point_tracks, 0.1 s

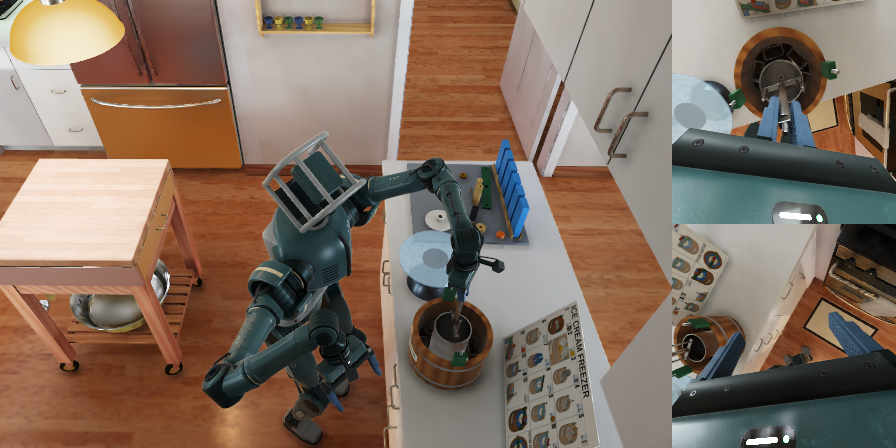R 51 380 1199, 37 77 52, -74 58 -34, 110. L 350 194 1423, 13 73 67, -52 62 -58, 15. Base. Camera 1507, 0 -68 -73
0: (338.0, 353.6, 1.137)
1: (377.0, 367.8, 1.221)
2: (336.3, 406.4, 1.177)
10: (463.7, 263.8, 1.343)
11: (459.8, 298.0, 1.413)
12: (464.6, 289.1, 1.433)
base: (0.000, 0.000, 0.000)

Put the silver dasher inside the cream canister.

0: (338.1, 353.6, 1.137)
1: (377.1, 367.8, 1.221)
2: (336.3, 406.4, 1.177)
10: (461.0, 273.7, 1.374)
11: (457.6, 305.9, 1.445)
12: (461.5, 298.6, 1.462)
